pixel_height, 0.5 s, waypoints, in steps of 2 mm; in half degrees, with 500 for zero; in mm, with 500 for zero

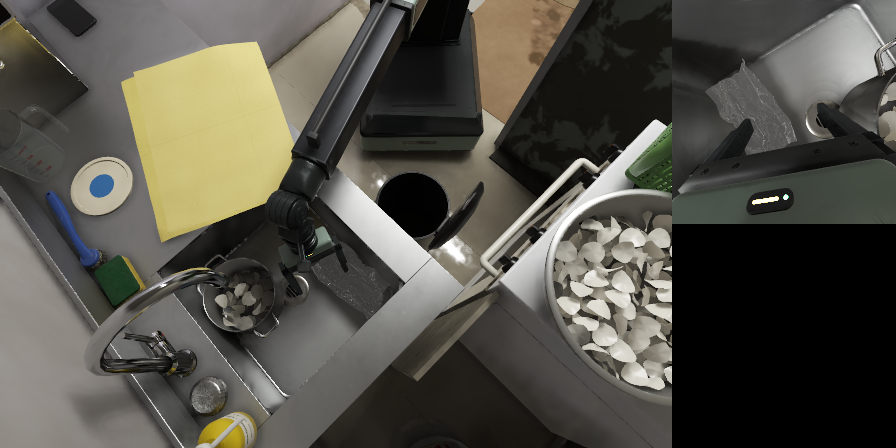R -108 960 170, 16 92 -35, -90 -1 -44, 110. Camera 1643, -7 95 30, 100 8 0

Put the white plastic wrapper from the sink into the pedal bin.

R323280313
